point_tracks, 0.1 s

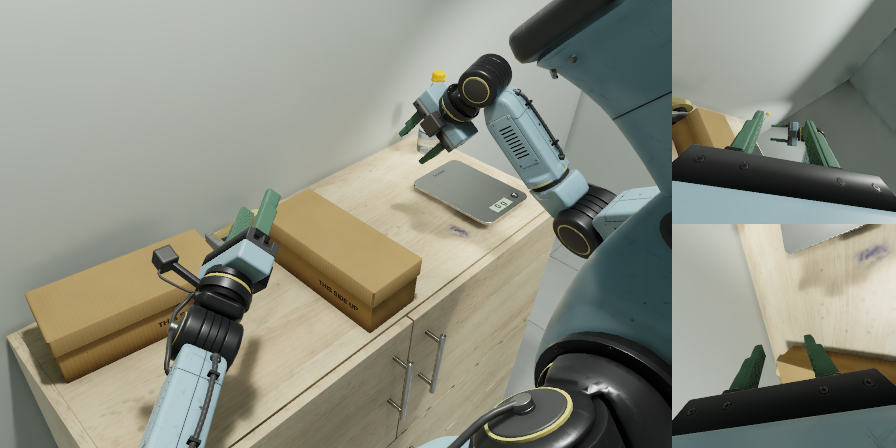R 154 -153 1128, -43 39 82, 57 82 -9, 55. L -108 -21 814, 21 -76 61, 64 -36 -67, 55. Camera 782, 2 -79 -61
0: (452.0, 109.2, 1.030)
1: (403.7, 127.6, 1.131)
2: (426.5, 159.1, 1.125)
10: (229.1, 278.6, 0.740)
11: (272.3, 196.9, 0.788)
12: (242.3, 217.6, 0.839)

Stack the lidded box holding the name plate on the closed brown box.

0: (452.1, 109.2, 1.030)
1: (403.8, 127.6, 1.131)
2: (426.5, 159.1, 1.125)
10: (230.5, 281.3, 0.770)
11: (275.8, 203.0, 0.814)
12: (253.2, 224.8, 0.870)
